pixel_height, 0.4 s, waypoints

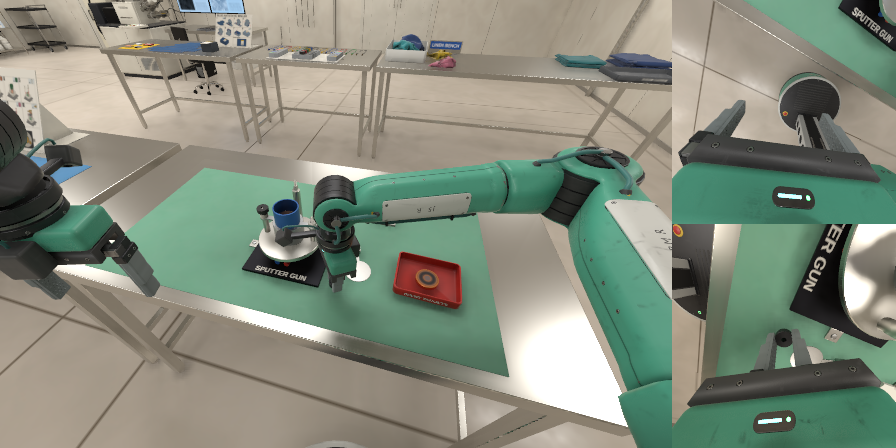R -2 470 333, -1 100 -1, -31 1 95, 23. L -307 296 199, 0 100 0, 100 0 3, 110. Camera 503, 0 68 74, 100 0 0

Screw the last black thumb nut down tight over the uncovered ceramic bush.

R328251100500407500477 L102286207500500500500
